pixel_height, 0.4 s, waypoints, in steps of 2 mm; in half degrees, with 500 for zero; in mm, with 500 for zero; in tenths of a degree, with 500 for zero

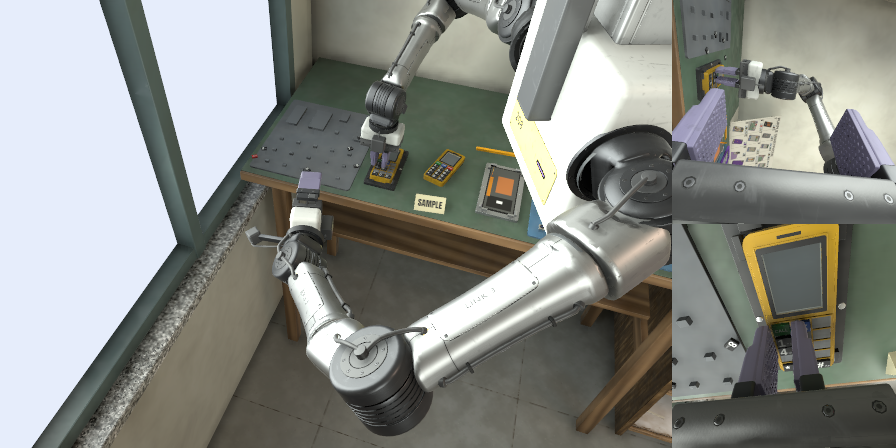R 122 888 1027, 0 100 0, 94 0 -33, 16. L -39 742 741, 9 0 100, 0 -100 0, 94. Base. Camera 1787, 1 74 67, 100 -1 0

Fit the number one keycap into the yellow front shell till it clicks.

R383160450500500500500 L311197522 B500500500
